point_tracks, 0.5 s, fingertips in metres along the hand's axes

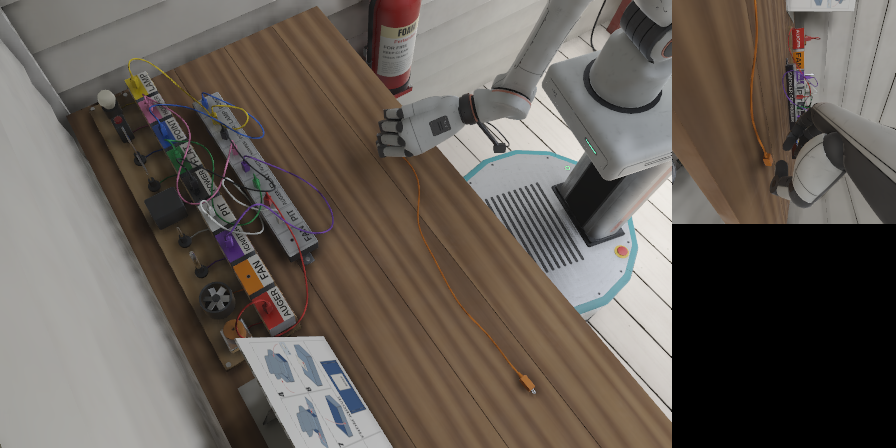R 122 -207 1324, -55 -16 82, -74 54 -39, 10, tips 25 44 154, 25 89 157, 9 62 105, -14 57 94, -31 56 84. Base. Camera 1119, 0 -46 -89
0: (422.7, 135.3, 1.225)
1: (392.2, 130.5, 1.329)
2: (383.2, 136.7, 1.318)
3 thumb: (0.025, 0.044, 0.154)
4 index: (0.025, 0.089, 0.157)
5 middle: (0.009, 0.062, 0.105)
6 ring: (-0.014, 0.057, 0.094)
7 little: (-0.031, 0.056, 0.084)
base: (0.000, 0.000, 0.000)

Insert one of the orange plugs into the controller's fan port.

0: (415.4, 139.7, 1.262)
1: (385.7, 135.1, 1.366)
2: (377.0, 141.2, 1.354)
4 index: (0.025, 0.088, 0.156)
5 middle: (0.009, 0.062, 0.106)
7 little: (-0.030, 0.055, 0.084)
